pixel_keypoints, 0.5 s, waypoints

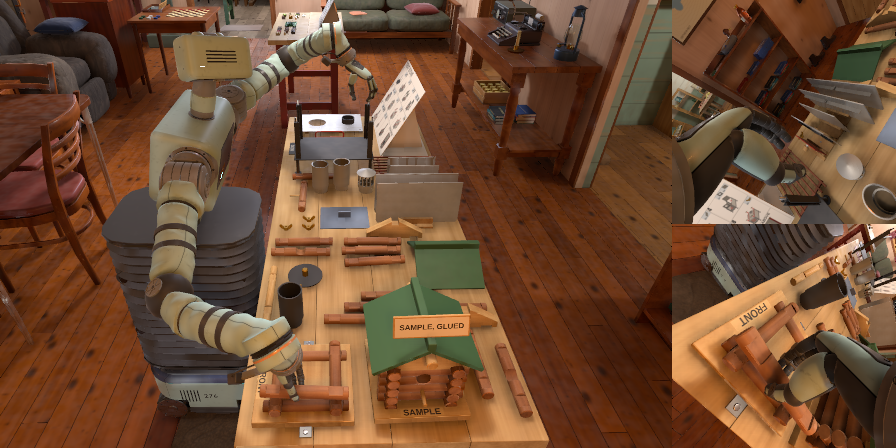R -77 317 874, 22 91 36, -2 -36 93, 20, tips 13 23 104, 17 56 105, 3 56 106. L 80 -399 1442, 0 82 58, -97 -15 21, 33, tips 13 -17 105, 18 -62 105, 4 -62 105. Base. Camera 836, 0 -82 -58

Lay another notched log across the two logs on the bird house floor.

R442680508459759521461745504t500508499i500495498m500496499 L525253500515310501534312499t500501499i500500500m500500500
